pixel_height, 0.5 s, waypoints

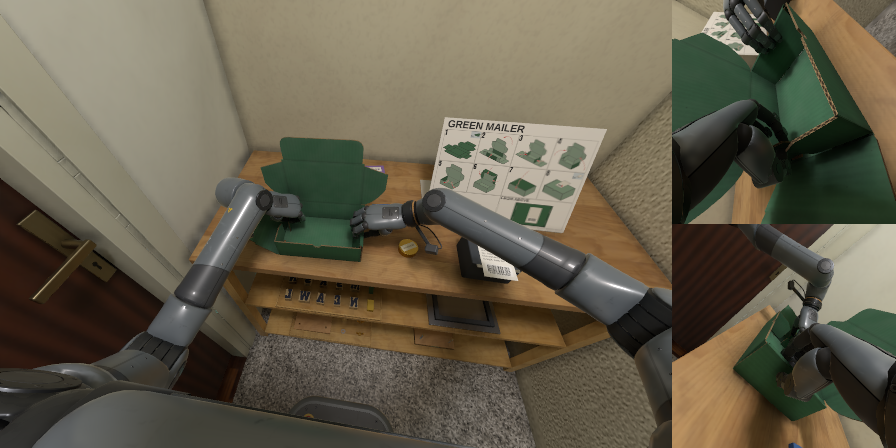R 76 550 423, -34 91 25, -93 -36 3, 8, tips 16 40 120, 25 65 125, 6 64 124, -14 64 121. L -139 579 502, -9 92 39, -98 0 -22, 0, tips 16 -36 107, 24 -50 108, 6 -45 62, -14 -43 57. Base. Head 8 50. Camera 616, 0 77 64, 100 0 0

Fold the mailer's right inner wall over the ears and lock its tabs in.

R363233068500500501492t504523489i498480492m500491496r500495498 L290221029499500501500t506481490i499517485m500501501r500500500 B500500500 E501500
